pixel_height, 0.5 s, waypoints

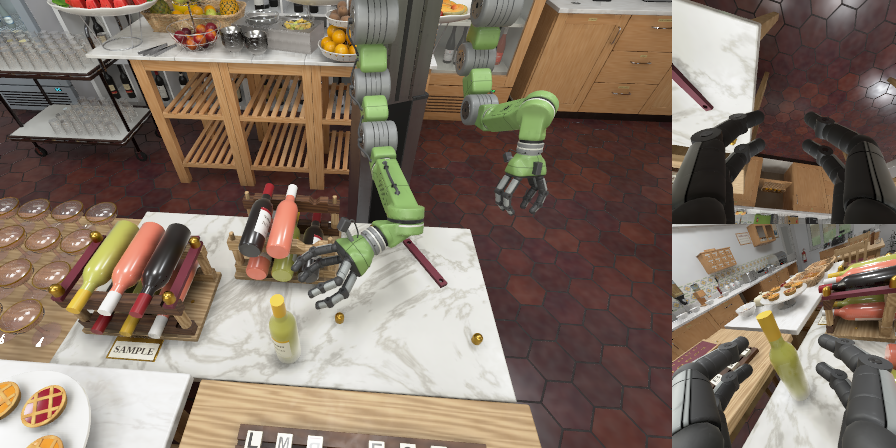R -55 597 392, -83 25 -50, -43 29 85, 77, tips 18 -47 146, 18 46 146, -18 46 146, -18 -47 146. L 501 645 674, 3 92 -39, 99 3 15, 44, tips 18 30 146, 18 -30 146, -18 -30 147, -18 31 147. Base. Camera 809, 0 73 69, 100 0 0

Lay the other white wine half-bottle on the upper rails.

R309309129527479520501t500500500i500500500m500500500r500500500 L517206164500500500501i500500500m500500500r500500500
